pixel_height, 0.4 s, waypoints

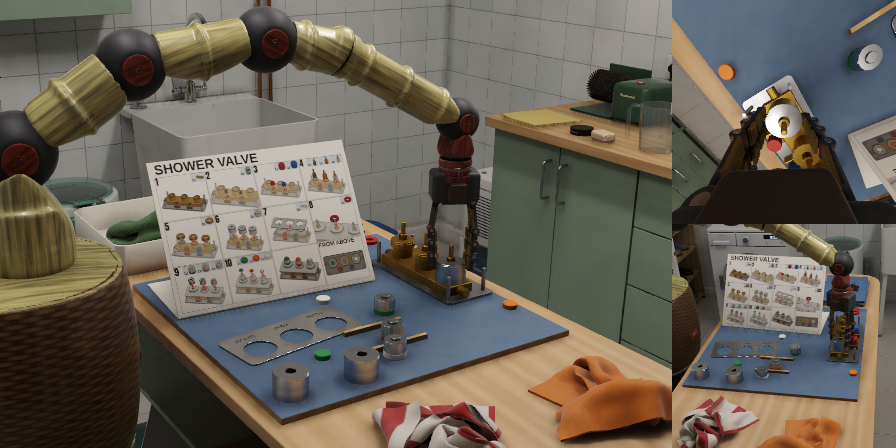R 230 669 1757, 0 100 0, -100 0 -7, 56. Base. Camera 755, 0 32 95, 100 -1 0

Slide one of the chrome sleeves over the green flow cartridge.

R450257086501500499510
